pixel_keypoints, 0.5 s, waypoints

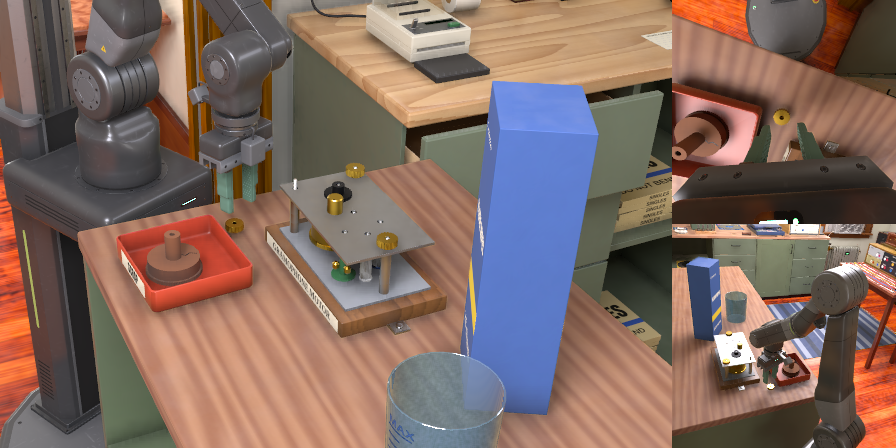R -150 -39 1567, -3 85 53, 65 -39 66, 37. Base. Camera 850, 3 -85 -52

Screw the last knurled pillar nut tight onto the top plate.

R397383511389498509409475512
